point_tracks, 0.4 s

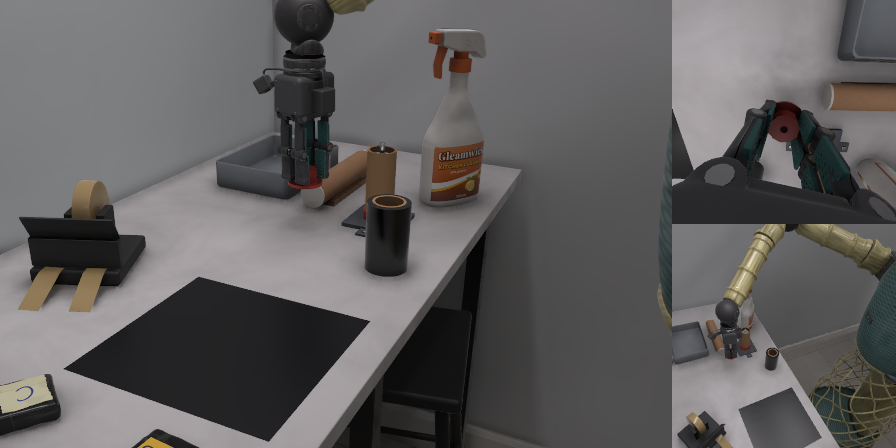R -48 -89 1083, -1 93 38, 66 -28 70, 32. Base. Camera 440, 2 -92 -39
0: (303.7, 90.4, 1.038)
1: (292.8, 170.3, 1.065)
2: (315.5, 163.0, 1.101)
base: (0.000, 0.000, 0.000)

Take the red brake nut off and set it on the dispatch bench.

0: (304.7, 135.2, 1.065)
1: (299.6, 208.9, 1.105)
2: (310.2, 206.5, 1.115)
base: (0.000, 0.000, 0.001)
